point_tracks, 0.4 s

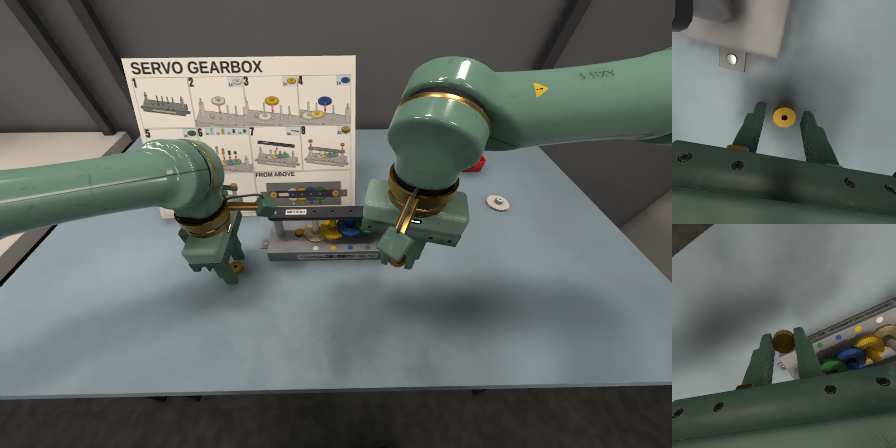R 91 49 374, 0 66 75, -97 -18 16, 24. L -185 76 462, 0 66 75, 2 75 -66, 41. Base. Head -8 49. Camera 414, 0 -66 -75
0: (415.9, 196.0, 0.283)
1: (411.7, 259.2, 0.370)
2: (381.7, 253.2, 0.377)
10: (208.7, 221.1, 0.372)
11: (229.1, 280.1, 0.442)
12: (237.2, 251.4, 0.482)
base: (0.000, 0.000, 0.000)
head: (-0.139, 0.854)

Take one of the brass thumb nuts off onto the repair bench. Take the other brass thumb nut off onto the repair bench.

0: (409.1, 220.1, 0.309)
1: (396.1, 276.3, 0.393)
2: (388.9, 266.2, 0.405)
10: (208.8, 220.9, 0.372)
11: (229.3, 280.0, 0.442)
12: (237.3, 251.3, 0.482)
